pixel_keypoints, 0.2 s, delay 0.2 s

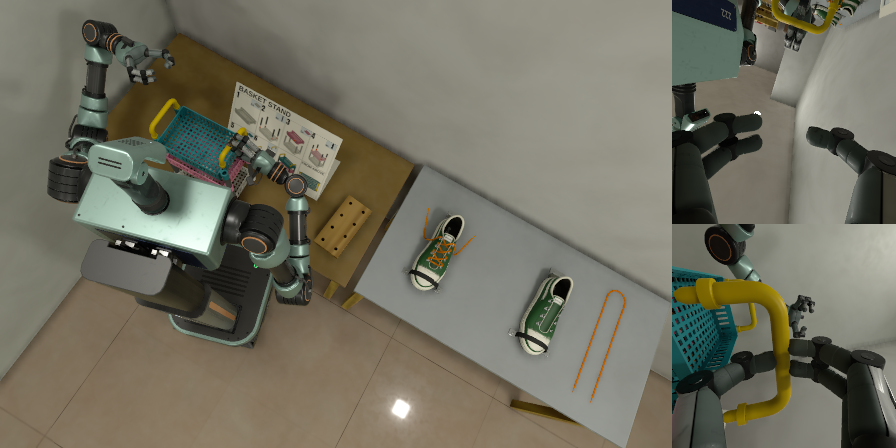R -313 -245 1292, -83 -55 -14, 28 -19 -94, 8, tips 0 -15 127, 12 10 130, -12 11 130. L -477 -418 1205, 83 53 -19, 54 -65 53, 40, tips 0 29 129, 12 -28 130, -12 -28 131. Base. Camera 1607, 9 -28 -96

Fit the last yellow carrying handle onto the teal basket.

R426411501391380497391377504t500515491i500486492m500486492 L295243500334266498320279502t500500500i500500500m500500500 B500500500
